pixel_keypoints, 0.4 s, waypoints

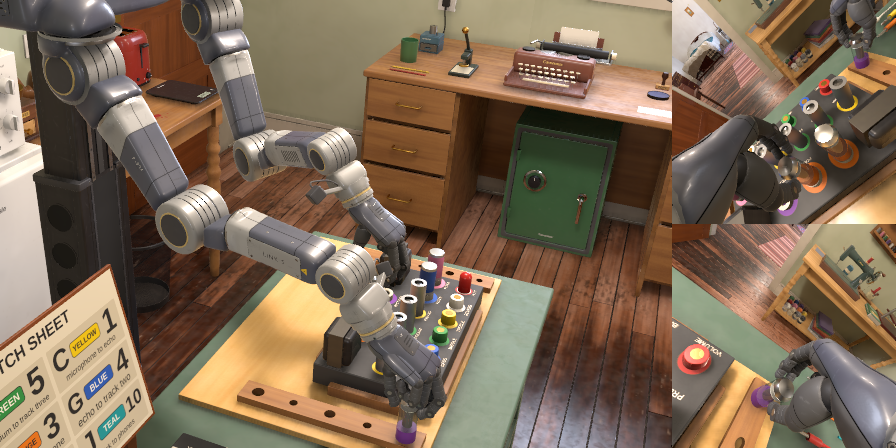R 112 274 1269, -6 89 46, 93 22 -30, 30, tips 15 24 125, 24 69 126, 6 69 126, -10 40 66, -21 39 60. L 74 91 1501, -5 89 46, -87 -27 41, 34, tips 15 -22 124, 24 -70 125, 6 -71 125, -10 -43 56, -22 -42 51. Base. Camera 1754, 6 -89 -46

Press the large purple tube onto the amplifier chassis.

R579673502561764500582773504t500509498i500494499m500495499r500500499l500500499 L541438507520520509553535506t500506500i500493500m500493500r500502508l500502506 B500500500
